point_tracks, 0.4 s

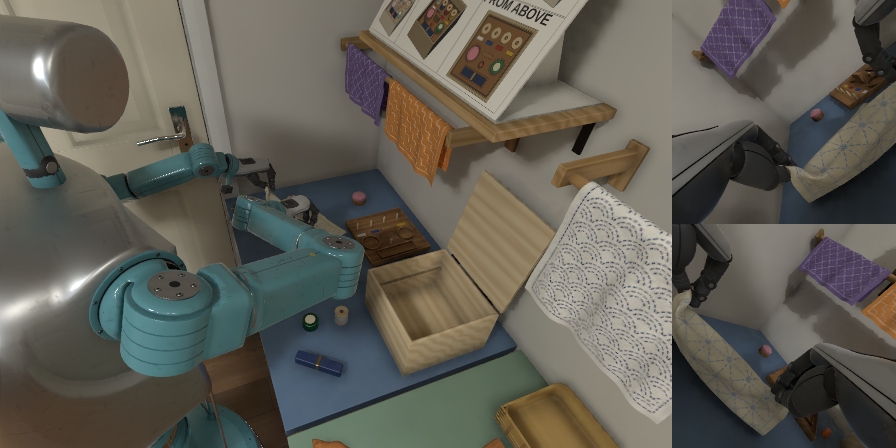R -82 1 1071, 24 53 81, 68 -69 25, 0, tips 13 49 121, 22 52 124, 4 56 125. L -197 -109 1189, 27 56 78, -77 62 -18, 0, tips 13 -47 123, 22 -51 126, 4 -49 126. Base. Camera 807, 2 -75 -67
0: (289.3, 197.3, 0.973)
1: (301.8, 226.1, 1.068)
2: (307.0, 220.9, 1.073)
3: (0.013, 0.049, 0.121)
4: (0.022, 0.052, 0.124)
5: (0.004, 0.056, 0.125)
10: (251.0, 158.5, 1.095)
11: (265.9, 188.4, 1.187)
12: (271.3, 184.3, 1.190)
13: (0.013, -0.047, 0.123)
14: (0.022, -0.051, 0.126)
15: (0.004, -0.049, 0.126)
base: (0.000, 0.000, 0.000)

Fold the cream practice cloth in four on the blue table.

0: (277.7, 210.7, 0.977)
1: (292.0, 237.8, 1.072)
2: (297.3, 232.6, 1.076)
3: (0.020, 0.075, 0.105)
4: (0.019, 0.033, 0.114)
5: (0.004, 0.045, 0.119)
10: (240.3, 171.0, 1.099)
11: (256.7, 199.5, 1.191)
12: (262.1, 195.3, 1.195)
13: (0.020, -0.080, 0.103)
14: (0.018, -0.024, 0.111)
15: (0.005, -0.035, 0.117)
